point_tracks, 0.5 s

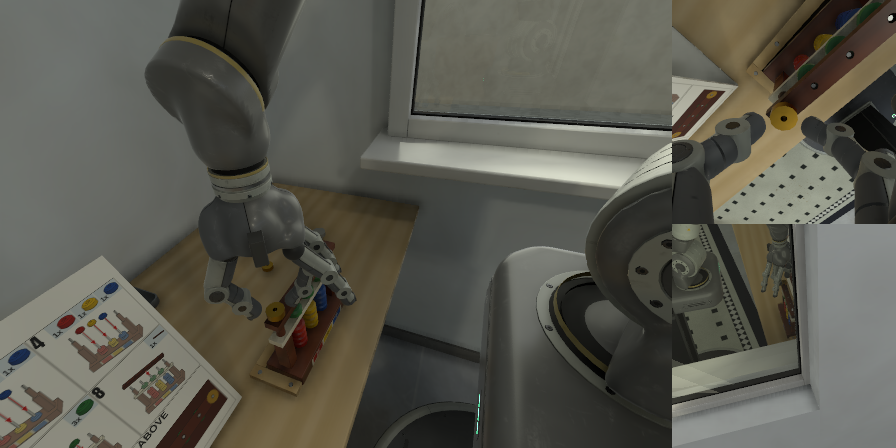R -88 105 416, 5 81 58, 94 -23 24, 32, tips 0 -29 175, 30 100 174, 0 26 178, -30 100 174. Base. Camera 511, -5 -81 -59
0: (254.0, 229.4, 0.346)
1: (252.7, 303.8, 0.410)
2: (289.8, 293.0, 0.422)
3: (0.000, -0.029, 0.175)
4: (0.030, 0.100, 0.174)
5: (0.000, 0.026, 0.178)
6: (-0.030, 0.100, 0.174)
base: (0.000, 0.000, 0.000)

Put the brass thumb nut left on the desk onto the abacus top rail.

0: (246.6, 198.2, 0.383)
1: (248.9, 276.8, 0.437)
2: (278.3, 256.0, 0.471)
3: (0.000, -0.031, 0.175)
4: (0.030, 0.124, 0.158)
5: (0.000, 0.028, 0.178)
6: (-0.030, 0.124, 0.157)
